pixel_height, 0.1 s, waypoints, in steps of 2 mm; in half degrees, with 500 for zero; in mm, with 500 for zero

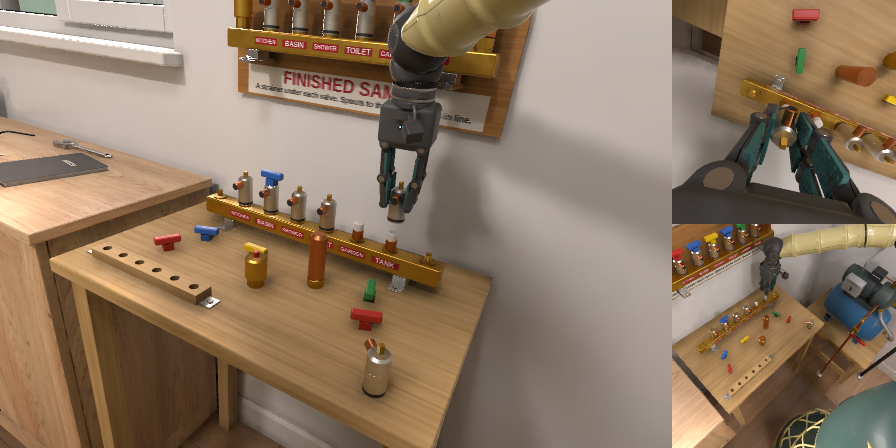R 124 211 622, 5 99 10, -92 0 38, 26. Camera 1131, 4 40 91, 100 -9 0

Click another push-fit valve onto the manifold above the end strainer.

R397196456501511499492
